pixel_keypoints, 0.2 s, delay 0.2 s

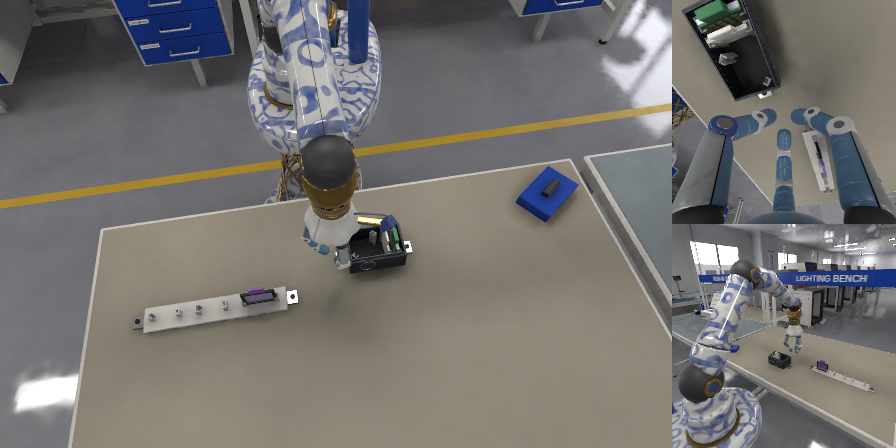R -2 48 783, 3 52 85, -63 67 -38, 20, tips 0 -19 146, 16 9 146, -15 9 146. Base. Camera 1663, -4 -51 -86

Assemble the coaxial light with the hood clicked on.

R461505490474540495464572486t500499500i502501500m498501501
